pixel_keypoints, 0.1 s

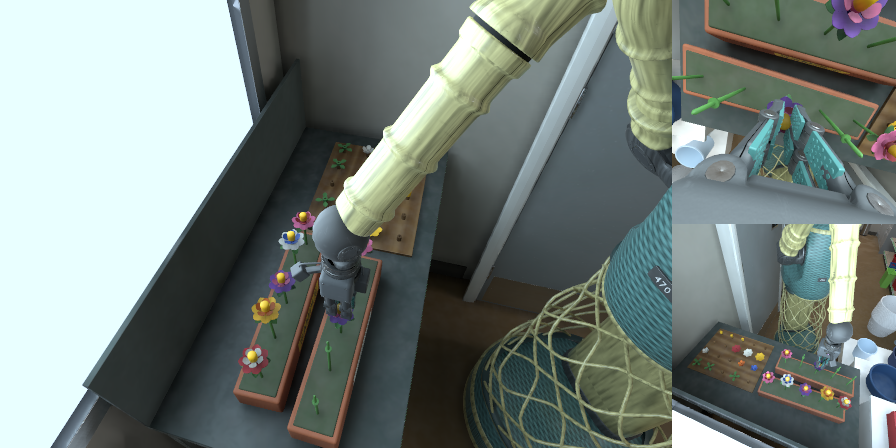R 9 159 792, 1 63 78, 27 -75 60, 12. Base. Camera 912, -2 -63 -78

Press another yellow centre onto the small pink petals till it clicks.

R504570499502626504505613495 B500500500
